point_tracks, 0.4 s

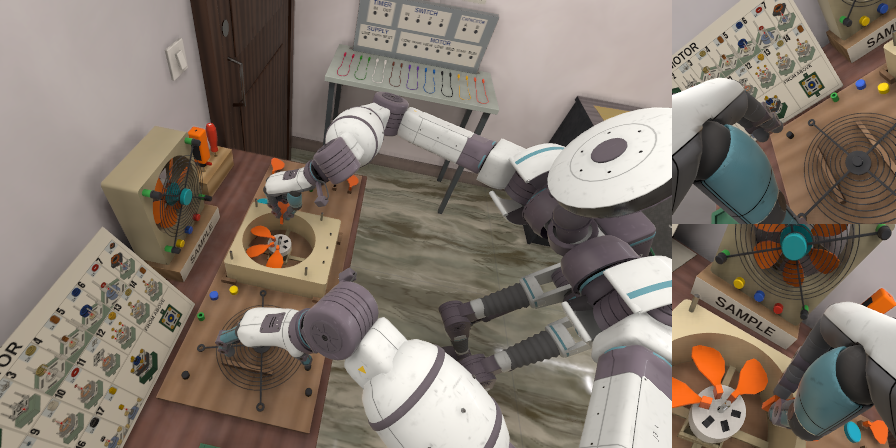R -148 -30 982, -16 60 78, -95 -31 5, 0, tips 21 44 153, 25 67 156, 9 55 78. L -127 240 682, -11 66 74, 98 21 -3, 119, tips 22 14 152, 30 -130 154, 6 -130 154. Base. Camera 1697, 11 -66 -74
0: (282.7, 181.6, 0.889)
1: (284.3, 213.1, 0.982)
2: (277.4, 210.9, 0.983)
3: (0.021, 0.044, 0.153)
4: (0.025, 0.067, 0.156)
5: (0.009, 0.055, 0.078)
10: (266.4, 320.1, 0.593)
11: (303.8, 357.3, 0.680)
12: (232.6, 341.3, 0.685)
13: (0.022, 0.014, 0.152)
14: (0.030, -0.130, 0.154)
15: (0.006, -0.130, 0.154)
base: (0.000, 0.000, 0.000)

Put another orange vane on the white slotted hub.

0: (282.1, 195.8, 0.897)
1: (283.8, 225.7, 0.990)
2: (277.0, 223.5, 0.991)
3: (0.023, 0.054, 0.150)
4: (0.026, 0.055, 0.152)
10: (266.6, 319.7, 0.594)
11: (303.9, 356.9, 0.681)
12: (232.8, 340.9, 0.685)
